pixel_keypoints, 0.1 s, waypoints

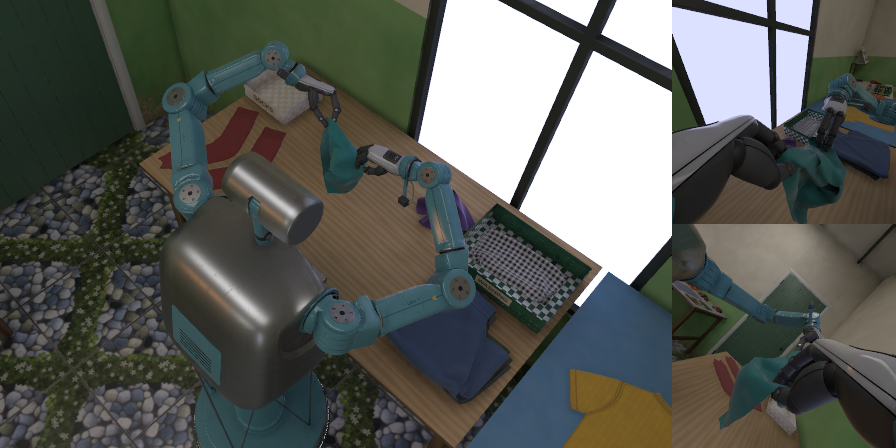R 71 -152 1610, -48 18 86, -64 -74 -20, 0, tips 16 42 123, 22 56 125, 4 57 124. L -25 -272 1620, 16 96 24, -96 20 -18, 0, tips 16 -44 122, 22 -57 125, 4 -55 124. Base. Camera 1538, 3 -58 -82

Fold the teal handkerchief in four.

R550396500528418500523410500t501512495i498489496m500495498 L483281500486349500493347500t502488495i499511495m500503499 B500500500
